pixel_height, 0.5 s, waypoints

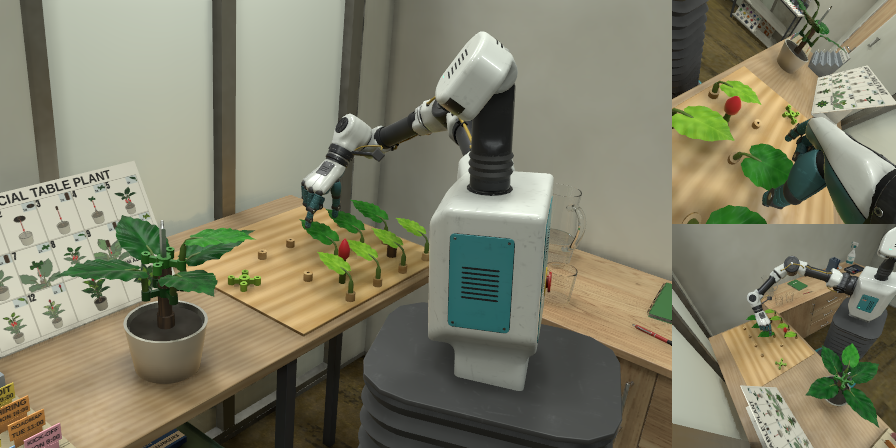R 6 702 1641, -3 100 1, -65 -1 -76, 57, tips 15 -2 125, 15 96 125, 6 43 74, -10 41 66, -22 39 59. Base. Camera 823, 2 40 92, 100 -6 0

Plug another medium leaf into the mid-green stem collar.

R320235073501501499500t500499500i500501500m500500500r500500500l500500500 B500500500
